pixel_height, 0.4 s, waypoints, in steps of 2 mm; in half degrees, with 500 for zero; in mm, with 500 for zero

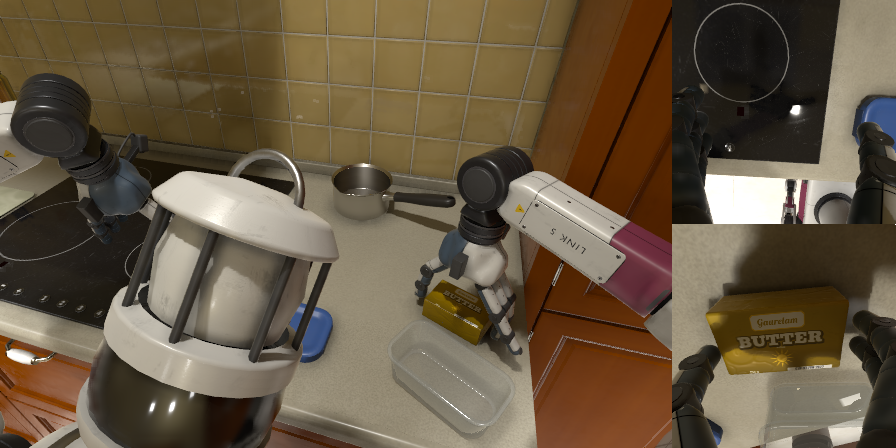R 187 498 430, -5 100 -7, 75 0 -66, 114, tips 0 -66 145, 23 65 147, 0 65 146, -23 100 132. L -303 396 505, 9 95 29, 96 0 -29, 126, tips 0 76 145, 23 -74 147, 0 -74 147, -23 -74 147. Camera 1436, -1 60 80, 100 2 0

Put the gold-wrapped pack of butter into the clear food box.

R455308469500500500475t500512500i500488500m500487500r500504496 L150232520500500500500
